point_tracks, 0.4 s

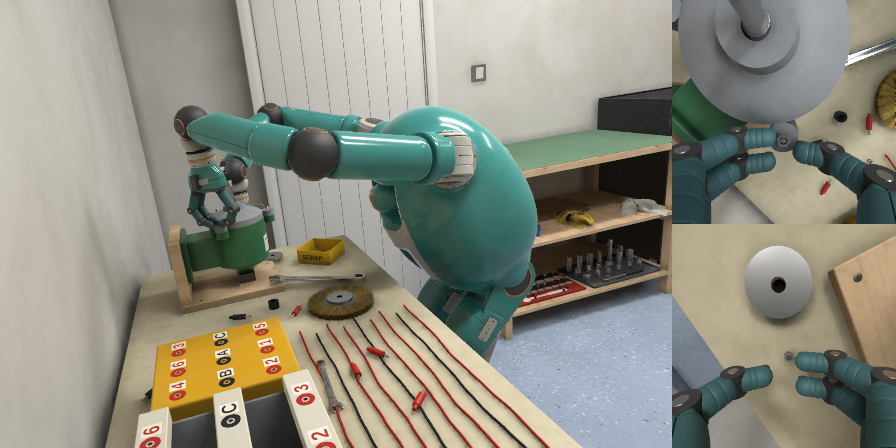R -248 81 1380, 12 95 30, -12 31 -94, 18, tips 0 -18 130, 12 17 130, -12 17 130. L -263 5 1101, 14 91 39, 89 5 -45, 13, tips 0 16 130, 12 -15 131, -12 -14 131. Base. Camera 1282, -12 -95 -29
0: (239.1, 211.2, 1.345)
1: (248.8, 249.3, 1.398)
2: (244.9, 254.3, 1.363)
3: (0.000, -0.018, 0.130)
4: (0.012, 0.017, 0.130)
5: (-0.012, 0.017, 0.130)
10: (204.8, 174.7, 1.055)
11: (223.6, 225.7, 1.094)
12: (212.1, 224.9, 1.109)
13: (0.000, 0.016, 0.130)
14: (0.012, -0.015, 0.131)
15: (-0.012, -0.014, 0.131)
base: (0.000, 0.000, 0.000)

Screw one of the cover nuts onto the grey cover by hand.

0: (239.2, 211.3, 1.345)
1: (248.8, 249.4, 1.399)
2: (244.9, 254.4, 1.363)
10: (206.3, 172.8, 1.053)
11: (227.0, 221.6, 1.104)
12: (212.2, 225.5, 1.095)
